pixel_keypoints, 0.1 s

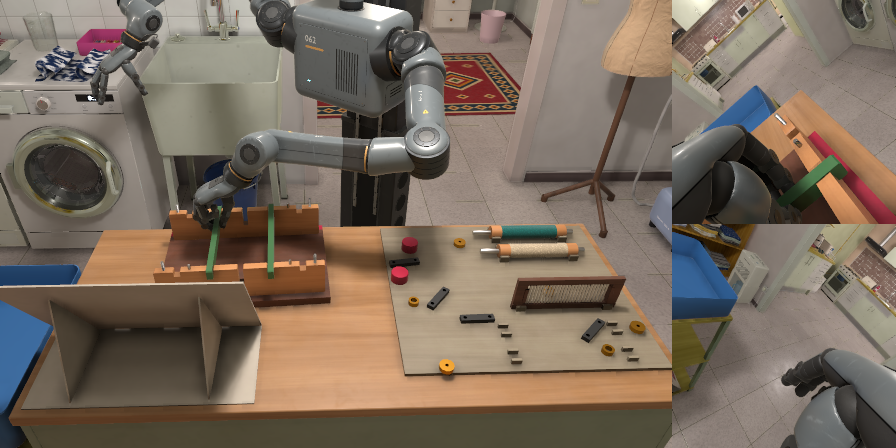R -596 -359 1505, -1 80 60, -88 27 -38, 96, tips 17 -13 122, 29 106 123, 6 107 125, -18 107 121. L -275 -4 1247, -3 82 57, 100 0 4, 6, tips 17 -35 124, 25 -58 124, 6 -57 124, -14 -43 57. Base. Camera 839, 1 -80 -60

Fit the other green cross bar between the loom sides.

R277243500 L376432502385499502377499502t503475490i499512495m500515492r500500500 B500500500
